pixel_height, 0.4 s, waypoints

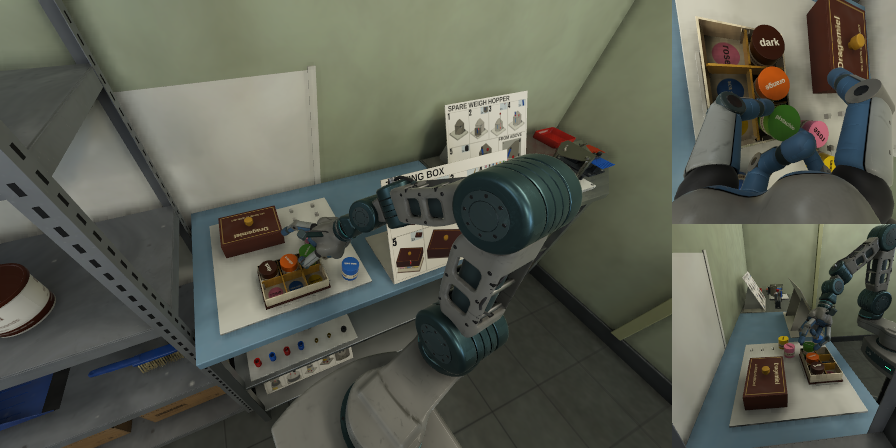R -73 589 474, -57 79 24, 40 0 92, 44, tips 0 -31 157, 83 0 158, 0 32 159, 24 0 98. Base. Camera 671, 0 71 70, 100 -1 0

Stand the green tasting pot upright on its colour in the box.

R308254065500500500485t500507497i499500500m500488496r500500501 B500500500
